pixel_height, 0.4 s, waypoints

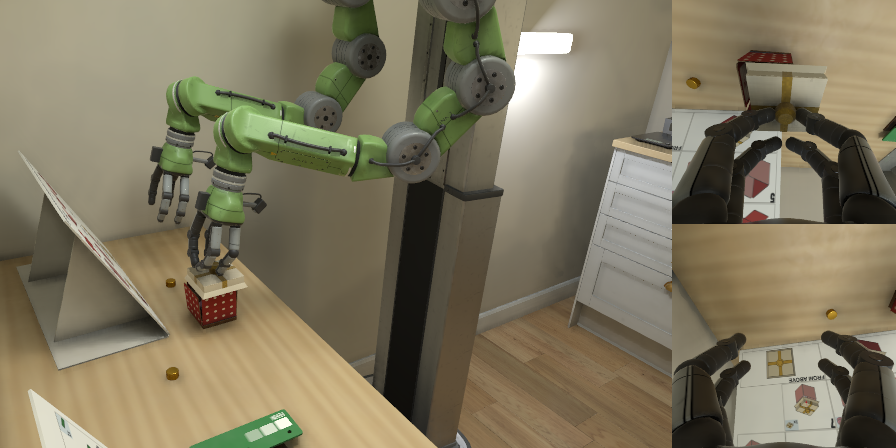R -353 485 1166, -23 97 -12, 46 0 -89, 84, tips 18 -50 147, 18 50 147, -18 50 147, -18 -50 146. L -209 491 924, -23 96 -18, 60 -1 -80, 20, tips 19 19 146, 18 -17 146, -18 -9 144, -18 10 143. Base. Camera 625, 2 39 92, 100 -6 0

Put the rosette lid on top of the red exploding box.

R164207139500500500501t500500500i500499500m500500500r500500500 L200263121501500501484t500491497i501513495m500505498r500495498 B500500500
